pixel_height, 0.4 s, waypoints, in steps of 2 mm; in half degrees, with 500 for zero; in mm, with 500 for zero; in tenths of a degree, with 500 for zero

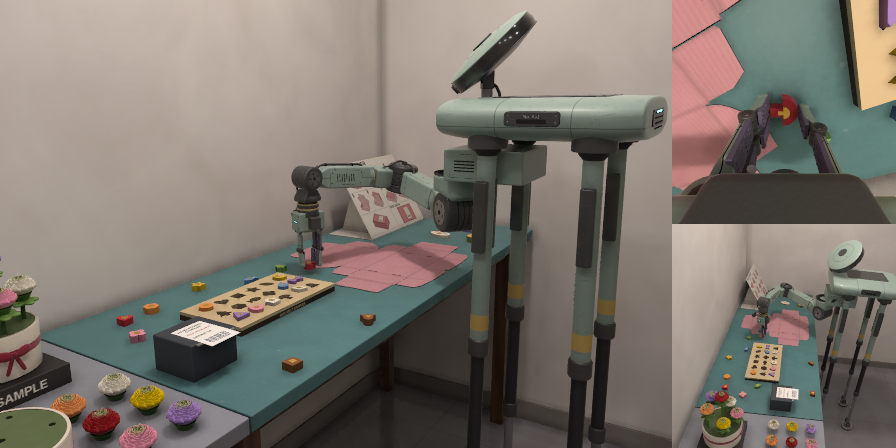R -90 489 1733, 0 100 0, -84 0 -54, 35. Base. Camera 1331, 0 22 98, 100 2 0

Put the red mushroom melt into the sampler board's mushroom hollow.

R303249444500526500496 B499500500
